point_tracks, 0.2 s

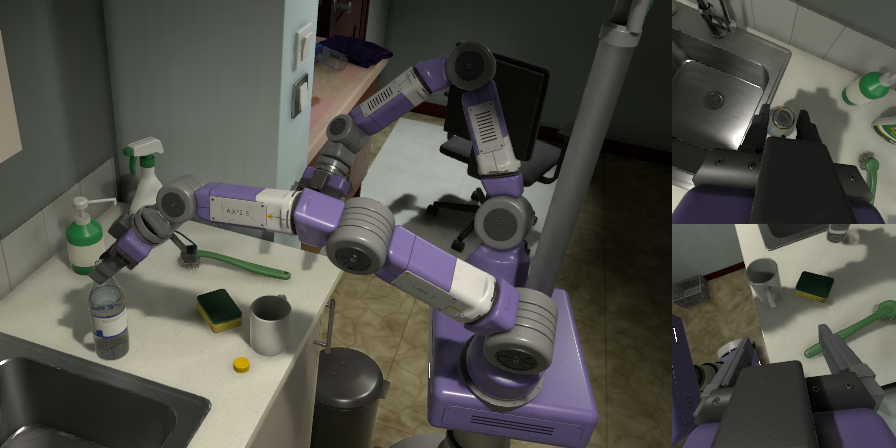R -63 5 1478, -39 90 -18, -89 -32 33, 94. L -413 77 1237, -73 53 43, 9 -55 83, 40. Camera 986, 9 -83 -55
0: (327.3, 175.4, 1.500)
1: (328.9, 234.2, 1.459)
2: (282.1, 217.1, 1.497)
10: (144.6, 230.5, 1.185)
11: (109.4, 256.1, 1.262)
12: (97.0, 276.3, 1.212)

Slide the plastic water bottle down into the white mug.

10: (144.5, 230.4, 1.185)
11: (109.2, 256.3, 1.261)
12: (97.1, 275.9, 1.212)
